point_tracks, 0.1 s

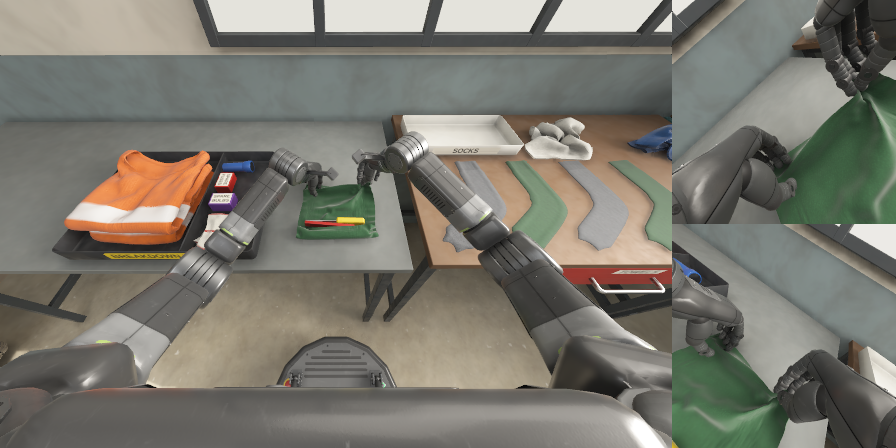R 84 -130 702, -18 57 80, -21 -82 53, 0, tips 14 48 121, 22 54 126, 3 54 125, -13 48 122, -28 50 110. L -66 -116 750, 5 54 84, -21 83 -52, 21, tips 15 -30 124, 21 -65 125, 4 -67 125, -13 -67 122, -27 -69 109. Base. Head 0 52. Camera 562, 0 -58 -82
0: (373.9, 149.5, 0.606)
1: (362.6, 183.7, 0.697)
2: (360.8, 179.1, 0.708)
3: (0.014, 0.048, 0.121)
4: (0.022, 0.054, 0.126)
5: (0.003, 0.054, 0.125)
6: (-0.013, 0.048, 0.122)
7: (-0.028, 0.050, 0.110)
10: (310.0, 160.8, 0.649)
11: (313.7, 193.1, 0.739)
12: (316.8, 183.9, 0.760)
13: (0.015, -0.030, 0.124)
14: (0.021, -0.065, 0.125)
15: (0.004, -0.067, 0.125)
16: (-0.013, -0.067, 0.122)
17: (-0.027, -0.069, 0.109)
base: (0.000, 0.000, 0.000)
head: (0.002, 0.908)

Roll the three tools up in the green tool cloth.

0: (373.9, 149.5, 0.607)
1: (362.6, 183.6, 0.698)
2: (360.8, 179.1, 0.708)
3: (0.021, 0.080, 0.099)
4: (0.018, 0.028, 0.112)
5: (0.005, 0.042, 0.118)
7: (-0.028, 0.049, 0.110)
10: (310.2, 162.1, 0.651)
11: (314.7, 191.6, 0.747)
12: (316.2, 187.1, 0.757)
13: (0.020, -0.070, 0.104)
14: (0.020, -0.044, 0.117)
15: (0.004, -0.056, 0.121)
16: (-0.013, -0.063, 0.122)
17: (-0.027, -0.065, 0.109)
